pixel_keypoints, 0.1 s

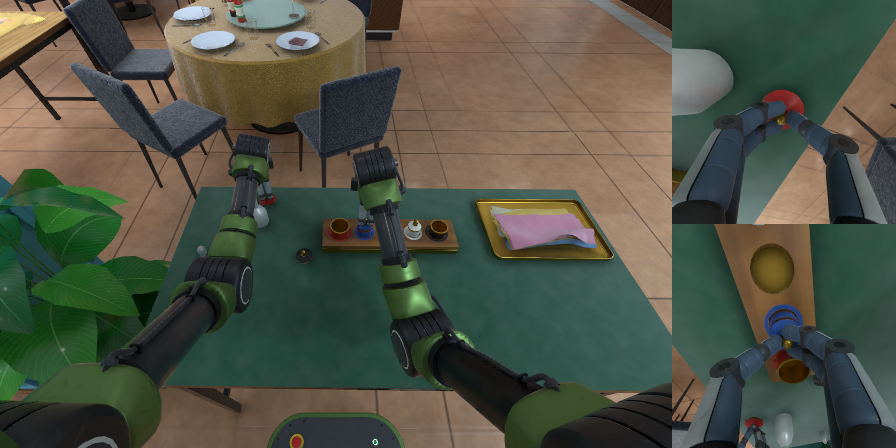R 81 -15 816, -1 67 74, -11 74 -67, 0, tips 0 -10 145, 12 7 146, -12 9 147. L -223 -96 957, 0 62 79, -29 -75 59, 1, tips 0 10 145, 12 -7 146, -12 -8 146. Base. Head 0 52. Camera 727, 0 -61 -79

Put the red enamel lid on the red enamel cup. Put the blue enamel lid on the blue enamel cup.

R533441503529489500528493506t500506498i500496498m500493497 L422410500429452497430456503t500492497i500504498m500506498 B500500500
